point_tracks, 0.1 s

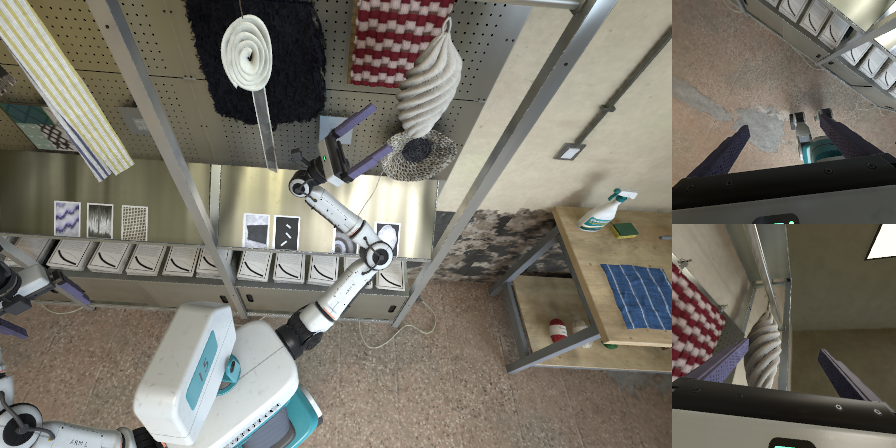R 101 -230 832, 76 -46 -46, 21 84 -50, 128. L -681 221 835, -6 56 83, 78 -49 39, 128. Camera 2170, 6 -56 -83
0: (339.0, 154.9, 0.888)
1: (369.1, 106.7, 0.869)
2: (385.6, 150.1, 0.795)
10: (18.7, 295.1, 0.736)
11: (85.6, 296.8, 0.864)
12: (18.3, 333.1, 0.806)

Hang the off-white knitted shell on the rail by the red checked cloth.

0: (337.9, 161.5, 0.887)
1: (368.4, 113.5, 0.867)
2: (384.3, 158.0, 0.794)
10: (18.8, 295.1, 0.736)
11: (85.7, 296.7, 0.864)
12: (18.4, 333.0, 0.807)
